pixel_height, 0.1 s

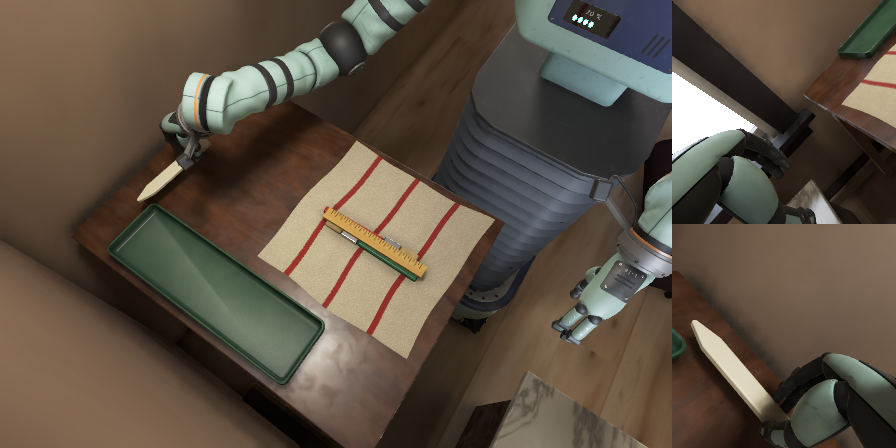R -254 652 460, 0 100 0, -83 0 56, 17, tips 13 23 105, 18 53 105, 4 52 105. L 325 572 152, 0 100 0, 57 0 82, 42, tips 13 -12 104, 18 -66 105, 4 -67 105. Base. Camera 703, 2 90 44, 100 -2 0

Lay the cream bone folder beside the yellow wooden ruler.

R194153052500492500485t501514496i499492498m500494498 L568309131500500500499t500500500i500499500m500500500 B500500500
